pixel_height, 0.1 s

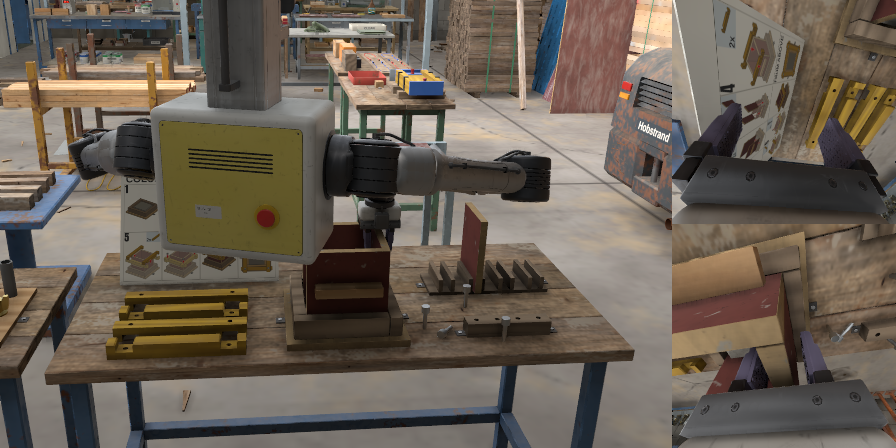R 111 643 1551, 0 100 0, 100 0 10, 40. L -261 538 1754, 14 99 1, 11 0 -99, 94. Camera 826, 1 36 93, 100 -2 0

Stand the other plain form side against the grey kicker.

R377243183 L232174288
